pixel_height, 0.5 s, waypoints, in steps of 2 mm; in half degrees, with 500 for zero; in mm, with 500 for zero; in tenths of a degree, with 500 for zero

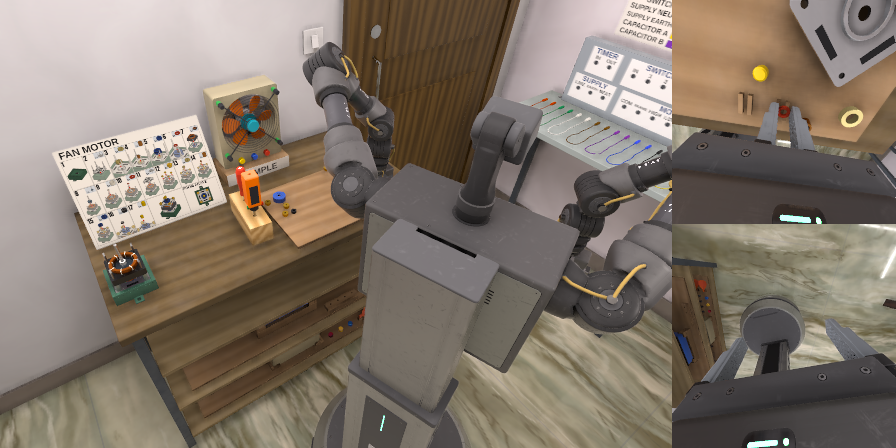R 581 848 727, 0 100 0, 81 0 -58, 110. L 150 909 1126, 0 100 0, 84 0 54, 17. Base. Camera 1762, 2 67 74, 100 -2 0

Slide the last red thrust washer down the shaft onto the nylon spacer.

R548278457 L332177484500500500493 B500500500
